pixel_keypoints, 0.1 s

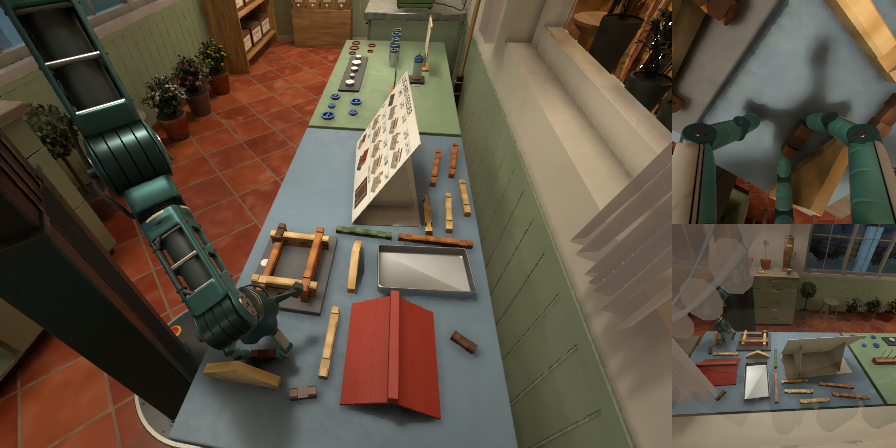R -147 242 669, 3 70 71, 3 71 -70, 62, tips 0 -40 152, 34 19 152, -34 19 152. Base. Camera 666, -3 -70 -71

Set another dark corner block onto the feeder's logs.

R415632506430653499425703511t500508501i494496501m506496501 B500500500
